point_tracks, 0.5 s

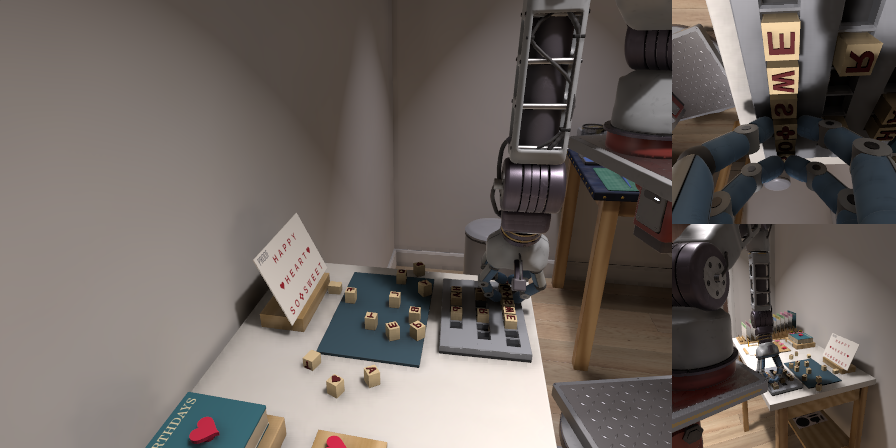R 304 111 833, 14 66 74, -97 -6 24, 16, tips 18 -14 146, 18 17 146, -18 7 144, -18 -8 144. Base. Camera 491, -6 -91 -40
0: (516.5, 243.8, 0.744)
1: (517.5, 286.9, 0.829)
2: (496.2, 285.2, 0.837)
3: (0.018, -0.014, 0.146)
4: (0.018, 0.017, 0.146)
5: (-0.018, 0.007, 0.144)
6: (-0.018, -0.008, 0.144)
base: (0.000, 0.000, 0.000)

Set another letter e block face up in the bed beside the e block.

0: (517.4, 234.2, 0.738)
1: (520.7, 278.7, 0.822)
2: (494.3, 276.6, 0.832)
3: (0.018, -0.020, 0.146)
4: (0.018, 0.021, 0.146)
5: (-0.018, 0.015, 0.145)
6: (-0.018, -0.016, 0.145)
